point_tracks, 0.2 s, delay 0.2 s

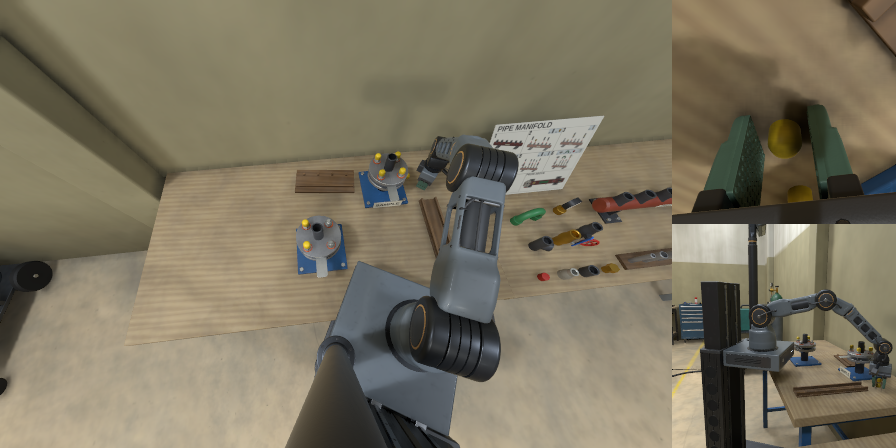R 357 -169 912, -1 42 91, -54 76 -36, 33. Base. Head 22 65. Camera 1589, 0 -42 -91
0: (434.8, 161.7, 0.803)
1: (425.3, 176.9, 0.921)
2: (420.1, 186.0, 0.902)
base: (0.000, 0.000, 0.000)
head: (0.384, 1.135)

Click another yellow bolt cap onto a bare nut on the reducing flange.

0: (434.8, 161.5, 0.802)
1: (423.8, 179.5, 0.915)
2: (421.7, 183.1, 0.907)
